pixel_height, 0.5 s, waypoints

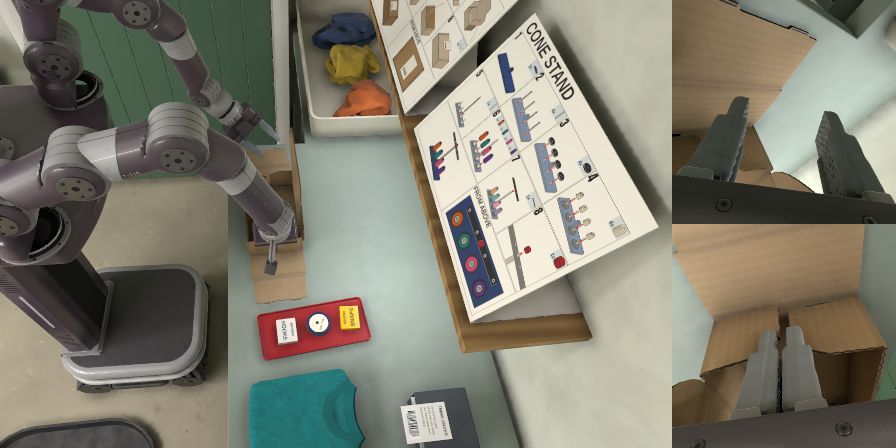R -72 1015 609, -3 95 31, -99 2 -15, 7. L -115 1009 916, 68 73 -9, 66 -55 51, 54. Base. Camera 1075, 6 83 55, 100 -7 0

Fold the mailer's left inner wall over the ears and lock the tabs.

R275243051500500501504 L271145045550519494512 B500500500
